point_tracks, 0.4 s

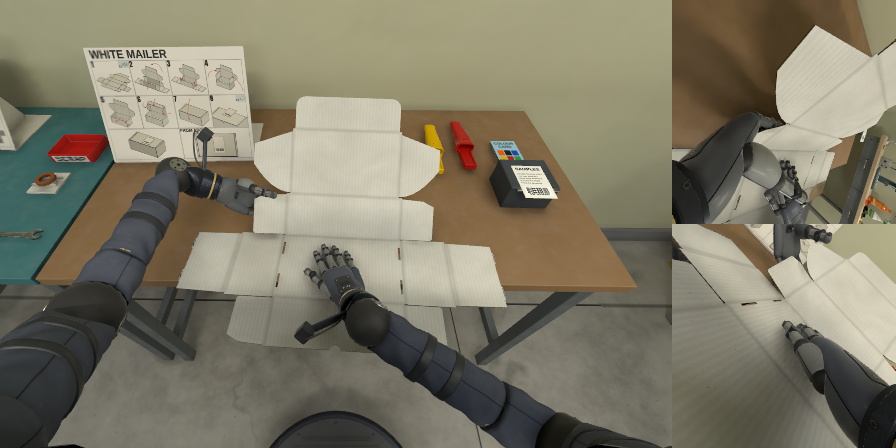R -7 163 703, -6 47 88, -31 -85 43, 34, tips 57 104 74, 26 146 94, 3 158 96, -19 148 94, -40 123 85. L -129 -57 714, 96 26 -15, -13 -9 -99, 96, tips 15 12 123, 20 -105 124, 4 -106 125, -12 -107 122, -28 -105 102. Base. Head 0 52. Camera 1420, 0 -62 -79
0: (335.1, 277.9, 0.598)
1: (335.6, 305.9, 0.692)
2: (328.4, 283.6, 0.715)
3: (0.057, 0.104, 0.074)
4: (0.026, 0.146, 0.094)
5: (0.003, 0.158, 0.096)
6: (-0.019, 0.148, 0.094)
7: (-0.040, 0.123, 0.085)
10: (232.3, 185.9, 0.732)
11: (270.9, 193.8, 0.657)
12: (286.5, 202.1, 0.771)
13: (0.015, 0.012, 0.123)
14: (0.020, -0.105, 0.124)
15: (0.004, -0.106, 0.125)
16: (-0.012, -0.107, 0.122)
17: (-0.028, -0.105, 0.102)
base: (0.000, 0.000, 0.000)
head: (0.000, 0.908)

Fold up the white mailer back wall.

0: (334.2, 278.8, 0.609)
1: (334.9, 306.4, 0.701)
2: (329.7, 291.3, 0.719)
3: (0.055, 0.104, 0.074)
4: (0.028, 0.139, 0.102)
5: (0.006, 0.145, 0.110)
6: (-0.016, 0.137, 0.106)
7: (-0.039, 0.123, 0.085)
10: (234.3, 181.5, 0.728)
11: (267.8, 195.8, 0.646)
12: (288.7, 199.1, 0.759)
14: (0.022, -0.102, 0.126)
15: (0.004, -0.107, 0.125)
16: (-0.012, -0.107, 0.121)
head: (0.003, 0.905)
